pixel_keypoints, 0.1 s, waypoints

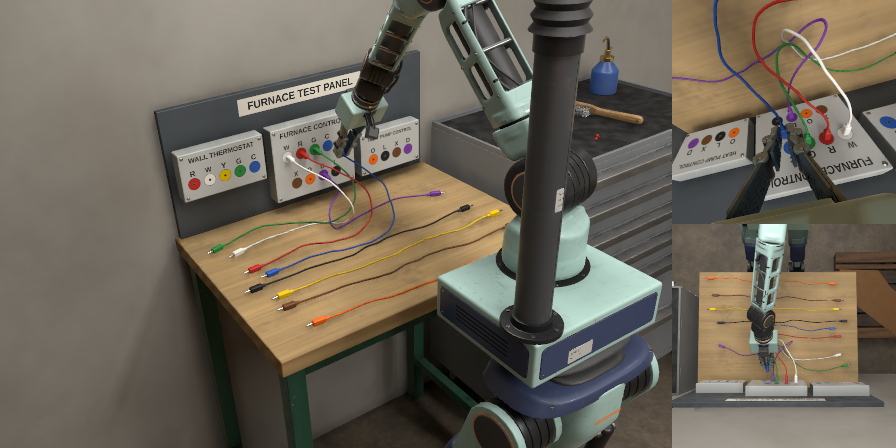R 17 -182 1615, -26 50 83, -85 29 -44, 11. Base. Camera 785, -6 -87 -48

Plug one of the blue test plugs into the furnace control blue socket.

R515337506505383504499385507 B500500500
